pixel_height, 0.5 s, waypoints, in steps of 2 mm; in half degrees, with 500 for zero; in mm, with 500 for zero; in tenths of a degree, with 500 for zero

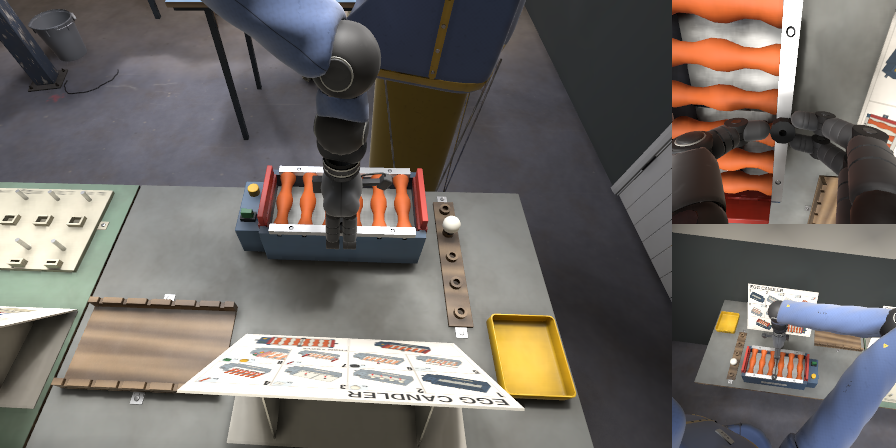R 0 620 406, 0 100 0, -3 0 -100, 23, tips 0 -28 158, 15 18 160, -15 18 160. Base. Camera 1570, -2 83 56, 100 2 0

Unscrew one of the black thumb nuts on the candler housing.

R341227475500460500480t500516494i500490495m500490495 B500500500
